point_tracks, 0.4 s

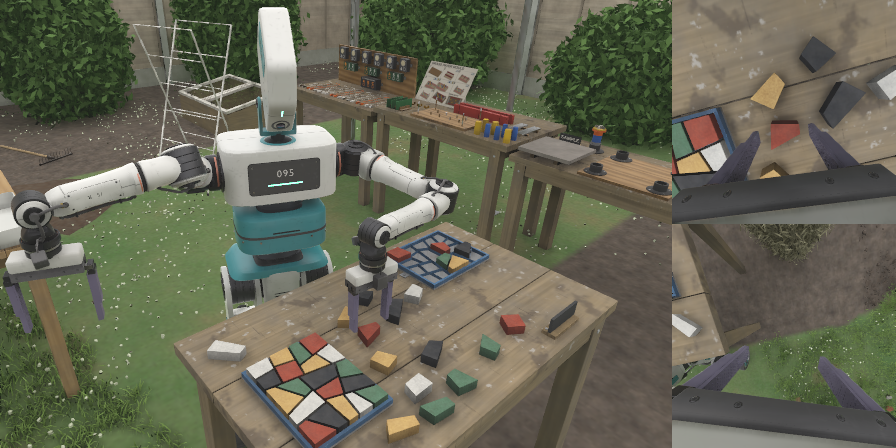R -576 201 1048, -1 88 47, -95 14 -29, 128. L 87 250 1286, -1 89 46, 84 -24 49, 89. Base. Camera 873, 1 -88 -47
0: (49.5, 270.3, 0.992)
1: (101.7, 311.2, 1.069)
2: (24.6, 324.6, 1.026)
10: (370.4, 280.5, 1.231)
11: (384.7, 312.0, 1.313)
12: (351.1, 326.0, 1.259)
base: (0.000, 0.000, 0.000)

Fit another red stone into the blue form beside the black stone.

0: (49.4, 270.4, 0.992)
1: (101.7, 311.3, 1.069)
2: (24.5, 324.7, 1.026)
10: (371.1, 283.6, 1.238)
11: (383.5, 315.5, 1.317)
12: (353.7, 328.0, 1.269)
